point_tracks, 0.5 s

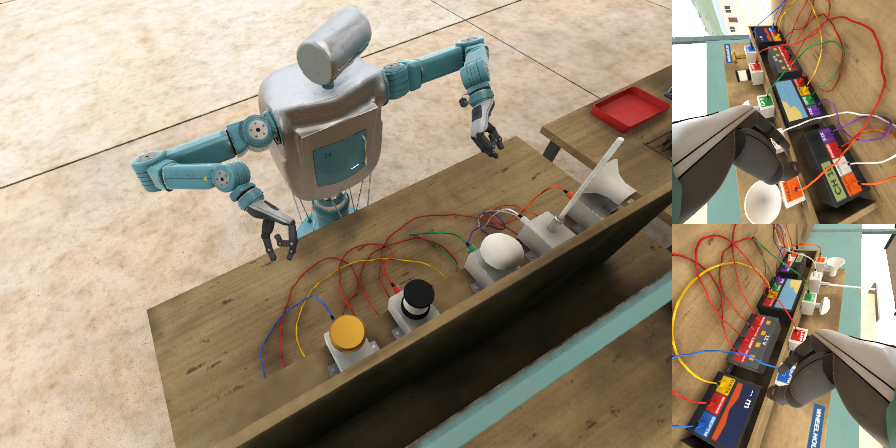R -133 75 847, 5 100 4, 100 -5 -5, 12, tips 15 27 125, 15 66 126, 7 43 74. L 461 -213 999, 68 70 21, 57 -69 44, 13, tips 16 -27 124, 16 -66 126, 7 -43 74. Base. Camera 995, -7 -58 -81
0: (277.4, 204.5, 0.842)
1: (273.6, 254.3, 0.847)
2: (286.9, 253.7, 0.846)
3: (0.015, 0.027, 0.125)
4: (0.015, 0.066, 0.126)
5: (0.007, 0.043, 0.074)
10: (470.9, 116.7, 0.974)
11: (498.3, 145.3, 1.006)
12: (494.0, 152.1, 0.992)
13: (0.016, -0.027, 0.124)
14: (0.016, -0.066, 0.126)
15: (0.007, -0.043, 0.074)
base: (0.000, 0.000, 0.000)

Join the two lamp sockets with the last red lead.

done
